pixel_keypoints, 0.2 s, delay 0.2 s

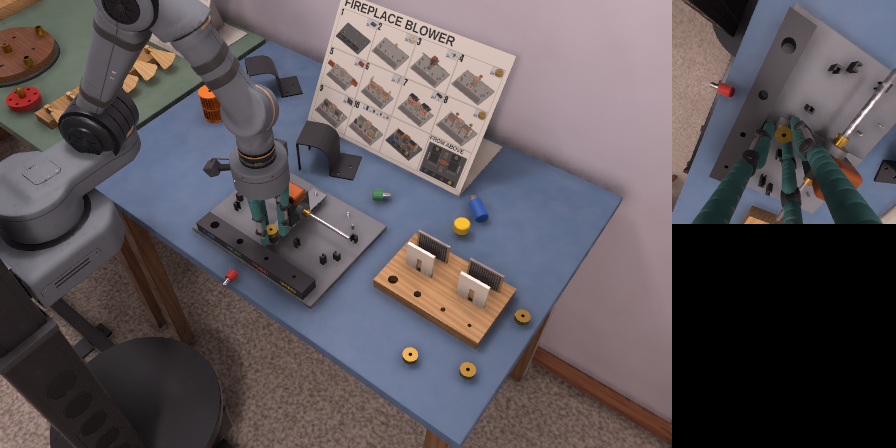R -128 12 1173, 3 65 76, -56 -63 55, 31. Base. Camera 940, -3 -65 -76

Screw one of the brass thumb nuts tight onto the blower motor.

R427444500447508511422506489
